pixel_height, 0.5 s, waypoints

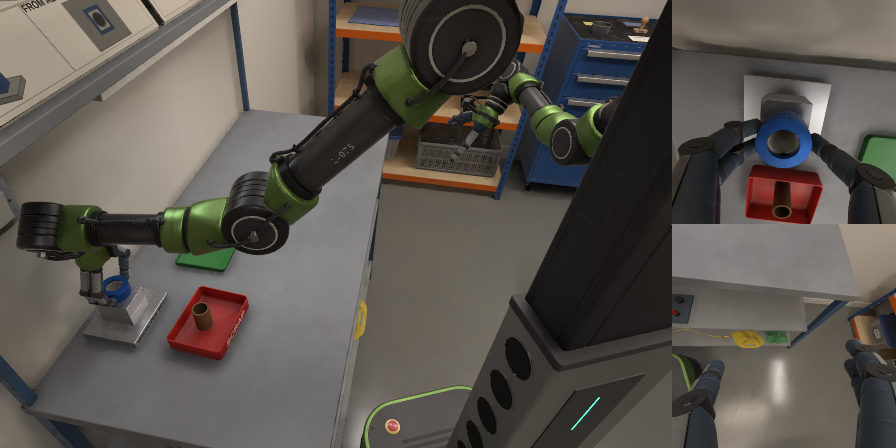R 376 672 1166, -53 79 30, 15 -26 95, 126, tips 0 -75 146, 12 74 147, -12 74 147. L -443 694 582, 0 100 -1, 18 1 98, 47, tips 0 33 144, 12 -31 146, -12 -31 146. Base. Camera 796, 1 66 75, 100 -2 0

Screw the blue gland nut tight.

R453138125 L114286103501525500505t500503500i500497500m500497500 B500500500
